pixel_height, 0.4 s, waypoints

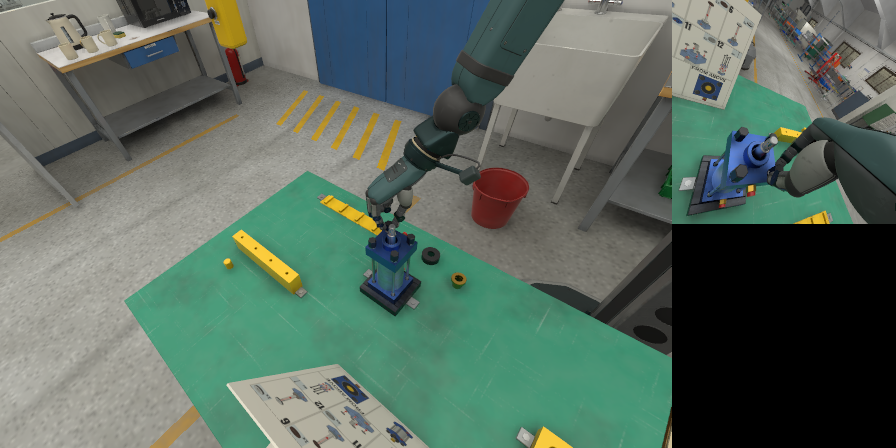R 54 462 433, 0 100 0, -99 0 -16, 2, tips 17 35 125, 16 58 126, 6 45 69. Base. Camera 645, -8 72 69, 99 11 0

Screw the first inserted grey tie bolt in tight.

R387222183500499500506t492497500i507503500m500500499 B500500500
